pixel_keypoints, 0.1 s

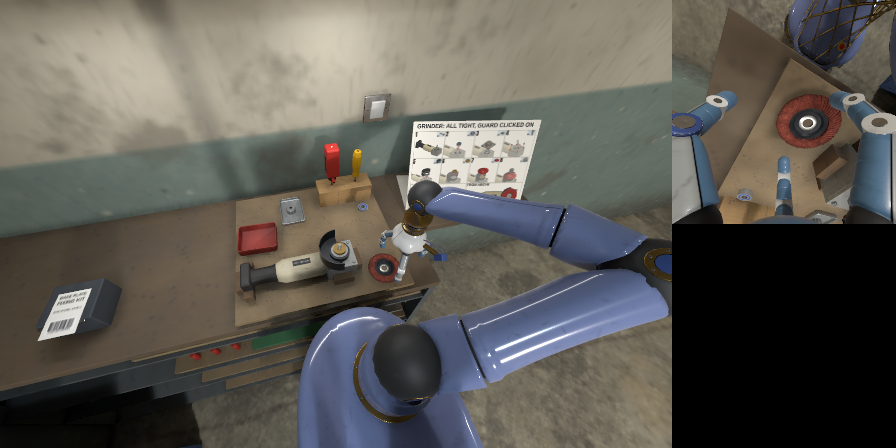R 189 100 729, -1 62 79, -97 18 -15, 114, tips 0 -66 146, 56 32 147, -56 32 147. Base. Head -14 52. Camera 694, 0 -62 -78

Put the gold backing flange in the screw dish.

R570507480580539482540551483t500502500i496498500m503498500 B500500500 E499500
